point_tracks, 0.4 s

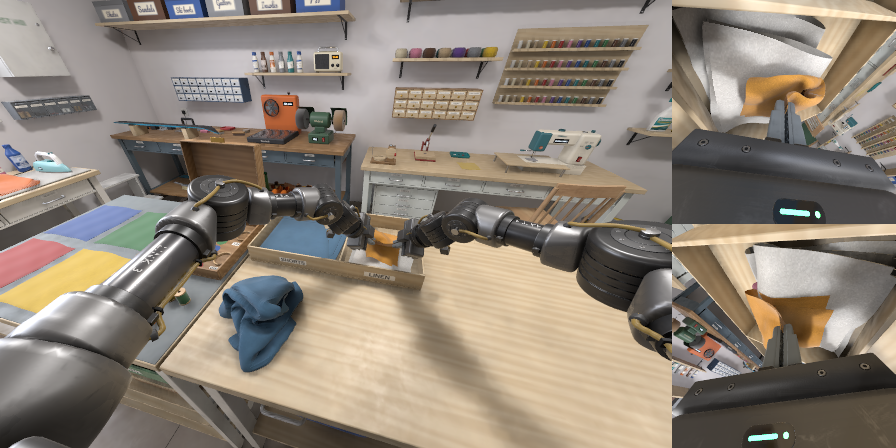R 206 68 758, -27 26 93, -19 93 -31, 2. L 122 58 776, 52 36 77, 18 -93 31, 2. Base. Camera 1450, 0 -82 -57
0: (417.6, 236.0, 0.647)
1: (396.2, 240.0, 0.762)
2: (395.5, 246.3, 0.755)
10: (354.5, 227.8, 0.683)
11: (370.7, 236.7, 0.779)
12: (369.8, 242.8, 0.772)
base: (0.000, 0.000, 0.000)

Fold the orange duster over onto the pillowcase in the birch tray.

0: (416.8, 240.5, 0.650)
1: (395.3, 245.6, 0.763)
2: (394.7, 251.4, 0.756)
10: (354.1, 231.5, 0.686)
11: (370.0, 241.9, 0.781)
12: (369.2, 247.5, 0.773)
